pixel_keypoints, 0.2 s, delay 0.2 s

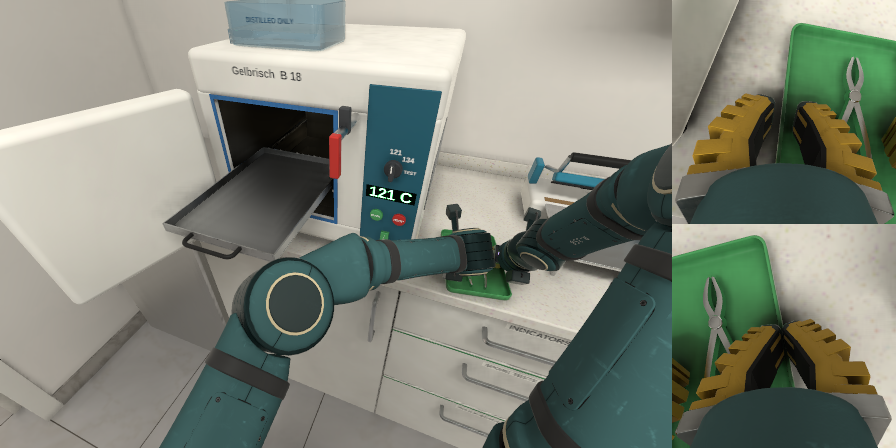R 381 86 692, 15 26 95, 97 16 -20, 0. L 255 68 707, 14 11 98, 98 12 -16, 19. Camera 524, 0 -78 -63

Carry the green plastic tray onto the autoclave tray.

R688541501661554500668556502 L620543505611545506603543502
